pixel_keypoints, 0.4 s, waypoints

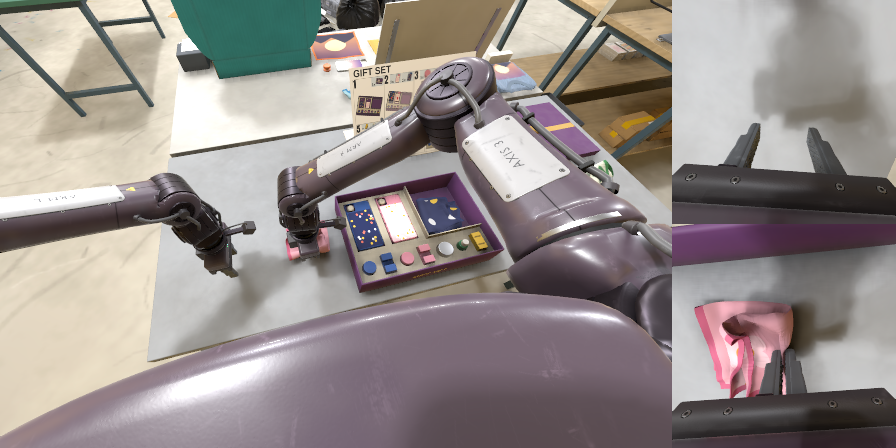R -77 74 721, -2 45 89, 25 87 -43, 4. L -278 104 681, 0 50 87, 24 84 -49, 55. Base. Head -14 60. Camera 690, 0 -50 -87

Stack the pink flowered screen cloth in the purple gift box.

R465494454469519461472534453 L378527499397575500396538499 B500499500 E497499
